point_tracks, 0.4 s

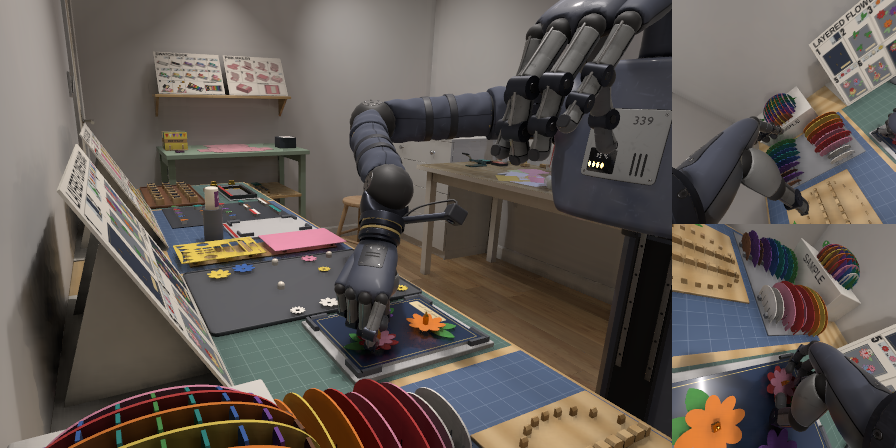R 56 162 638, -1 97 26, -32 24 -92, 19, tips 17 23 107, 17 69 108, 7 44 67, -10 41 59, -21 40 54. L 178 -65 365, -2 96 26, 88 -11 46, 96, tips 15 12 123, 21 -106 124, 4 -106 125, -13 -107 122, -28 -104 102. Base. Camera 345, 2 -96 -26
0: (379.1, 258.4, 0.607)
1: (378.9, 334.2, 0.656)
2: (372.2, 347.6, 0.620)
3: (0.017, 0.023, 0.107)
4: (0.017, 0.069, 0.108)
5: (0.007, 0.044, 0.067)
6: (-0.010, 0.041, 0.059)
7: (-0.021, 0.040, 0.054)
10: (584.7, -28.4, 0.333)
11: (605.2, 138.3, 0.392)
12: (508.7, 142.5, 0.338)
13: (0.015, 0.012, 0.123)
14: (0.021, -0.106, 0.124)
15: (0.004, -0.106, 0.125)
16: (-0.013, -0.107, 0.122)
17: (-0.028, -0.104, 0.102)
base: (0.000, 0.000, 0.000)

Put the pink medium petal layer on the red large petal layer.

0: (379.1, 258.6, 0.607)
1: (379.4, 333.3, 0.659)
2: (371.7, 348.8, 0.618)
3: (0.016, 0.018, 0.107)
4: (0.016, 0.074, 0.108)
6: (-0.010, 0.042, 0.059)
10: (584.6, -28.4, 0.333)
11: (605.1, 138.3, 0.392)
12: (508.6, 142.4, 0.338)
